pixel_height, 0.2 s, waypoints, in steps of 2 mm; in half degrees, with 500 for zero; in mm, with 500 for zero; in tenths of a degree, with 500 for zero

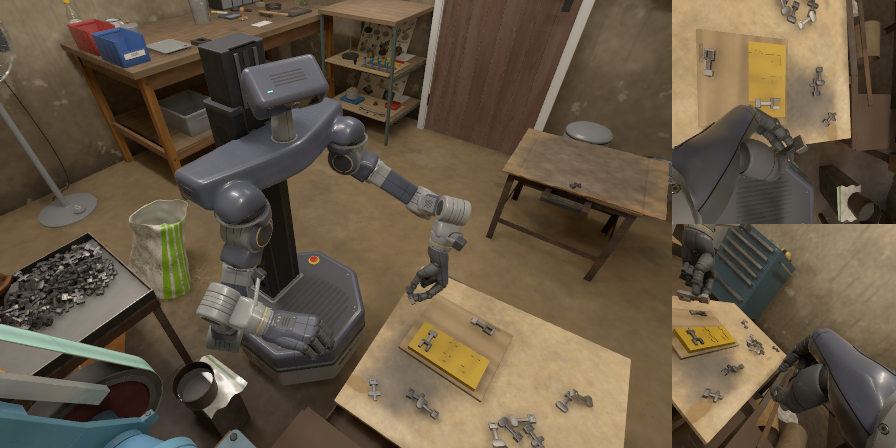R -42 712 392, 46 88 -8, 87 -47 -16, 10, tips 15 29 124, 15 65 126, 7 44 74, -10 40 66, -21 40 59. L 185 772 579, -79 56 -25, -61 -73 29, 4, tips 16 -43 123, 24 -63 127, 5 -62 127, -10 -40 59, -21 -37 54. Base. Camera 1424, -1 67 74, 100 2 0

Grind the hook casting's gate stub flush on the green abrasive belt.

R322346356501501499501t500501500i500500500m500500499r500501499l500500500 L414292320490519490496t502482491i500507498m500511496r500500500l501499501 B500500500
